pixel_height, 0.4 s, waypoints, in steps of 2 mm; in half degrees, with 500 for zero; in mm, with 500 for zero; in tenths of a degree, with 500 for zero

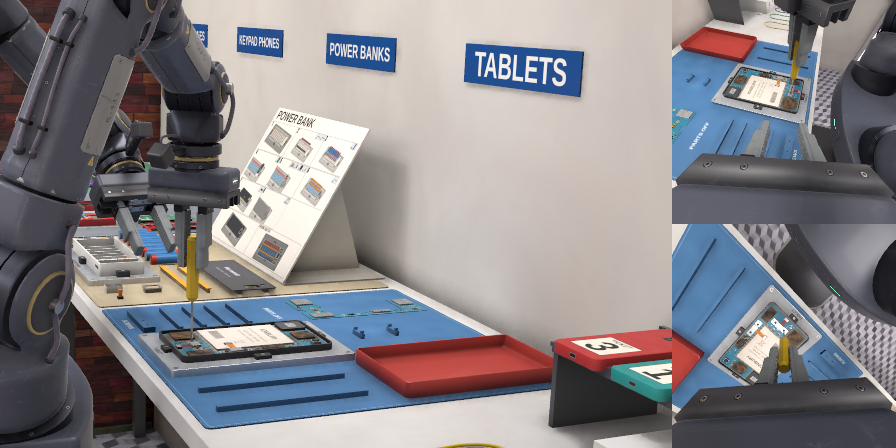R -175 317 1437, 0 100 0, -96 0 28, 15. L -249 329 1574, 44 63 -64, -82 0 -57, 40. Base. Camera 1301, 1 18 98, 100 -4 0

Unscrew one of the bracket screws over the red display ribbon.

R192259491500388500485 L153243486 B500500500
